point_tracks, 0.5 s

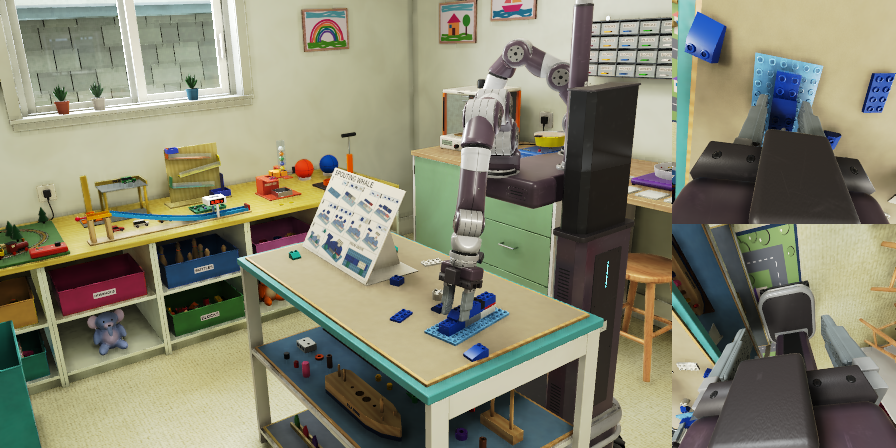R 514 -136 2176, 5 95 31, 85 -21 49, 94. L 293 217 1467, -11 98 17, -66 -20 73, 43. Base. Camera 731, -5 -95 -31
0: (477.0, 153.1, 2.139)
1: (464.7, 188.4, 2.148)
2: (487.6, 183.0, 2.204)
10: (461.6, 264.3, 1.447)
11: (444.4, 307.8, 1.490)
12: (464.9, 315.6, 1.445)
base: (0.000, 0.000, 0.000)

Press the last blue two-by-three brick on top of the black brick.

0: (477.1, 153.1, 2.139)
1: (464.8, 188.4, 2.148)
2: (487.7, 182.9, 2.204)
10: (461.4, 252.4, 1.442)
11: (444.1, 296.4, 1.485)
12: (464.7, 303.9, 1.439)
